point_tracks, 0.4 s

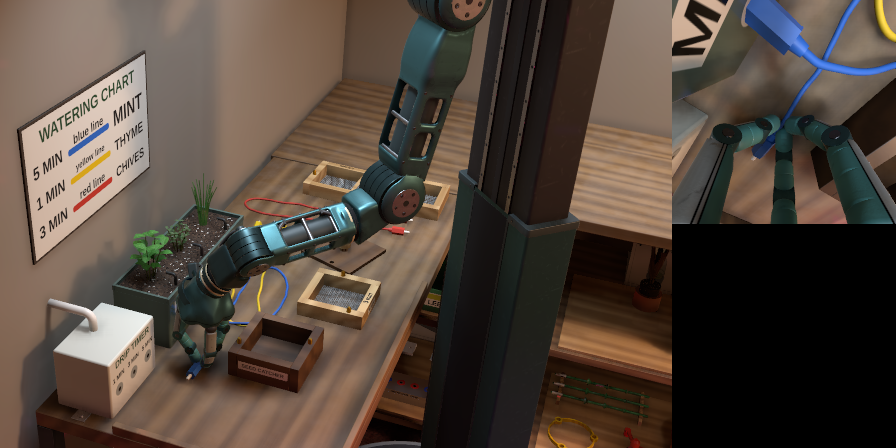R -228 228 1623, -9 85 52, 98 17 -11, 4, tips 0 -14 154, 9 5 153, -6 4 154. Base. Camera 1042, 6 -86 -50
0: (204.8, 299.1, 1.561)
1: (196.5, 353.9, 1.625)
2: (210.0, 356.5, 1.622)
3: (0.000, -0.014, 0.154)
4: (0.009, 0.005, 0.153)
5: (-0.006, 0.004, 0.154)
base: (0.000, 0.000, 0.000)

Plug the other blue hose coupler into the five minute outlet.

0: (204.8, 300.5, 1.564)
1: (191.2, 353.9, 1.629)
2: (215.5, 358.7, 1.624)
3: (0.000, 0.013, 0.139)
4: (-0.020, -0.011, 0.131)
5: (0.022, -0.012, 0.131)
